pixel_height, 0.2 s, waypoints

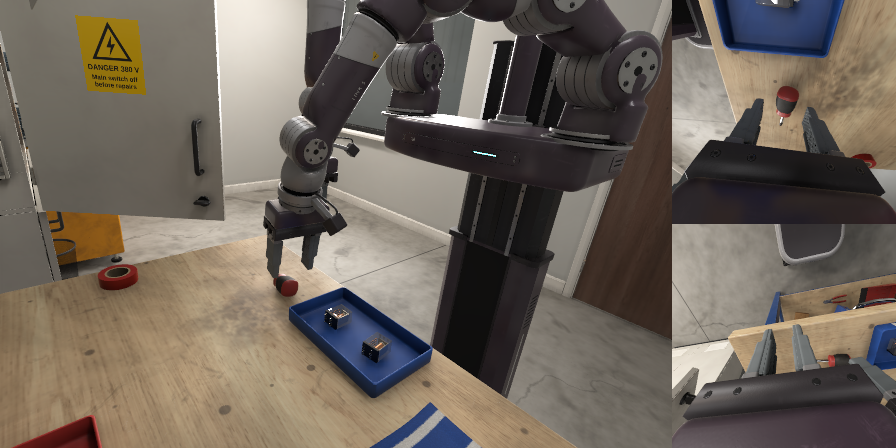R -32 269 762, 0 100 -1, 63 0 -78, 26. L -59 307 579, -10 98 16, -84 0 -54, 56. Camera 370, 2 36 93, 100 -7 0

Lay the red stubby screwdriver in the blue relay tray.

R312209101501500500500 L287264061498502500500
